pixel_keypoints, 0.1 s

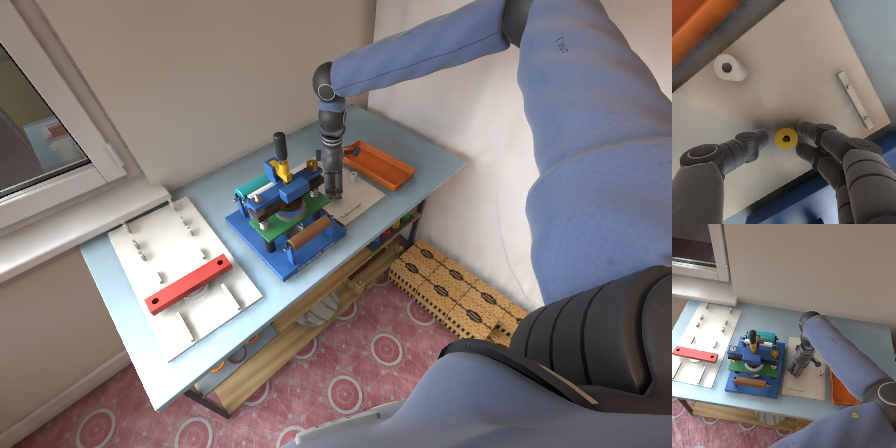R -12 -119 1004, -1 66 75, 9 75 -65, 35, tips 0 -31 176, 15 26 178, -15 27 178. Base. Camera 715, 0 -65 -76

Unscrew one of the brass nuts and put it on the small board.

R495401498495435501496454494t500499500i500500500m500499500 B500500500
